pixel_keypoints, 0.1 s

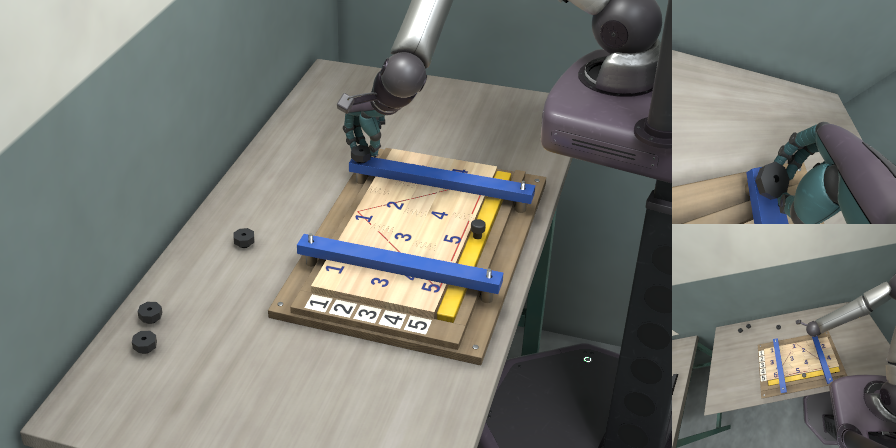R 52 -142 2021, 3 80 60, -50 -51 70, 18, tips 3 30 122, 24 66 124, 6 59 122, -10 43 56, -22 42 51. Base. Camera 1148, -2 -81 -59

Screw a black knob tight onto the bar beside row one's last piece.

R523306498529397496516381498t502497500i501504500m500504500r500500500l501499500 B500500500
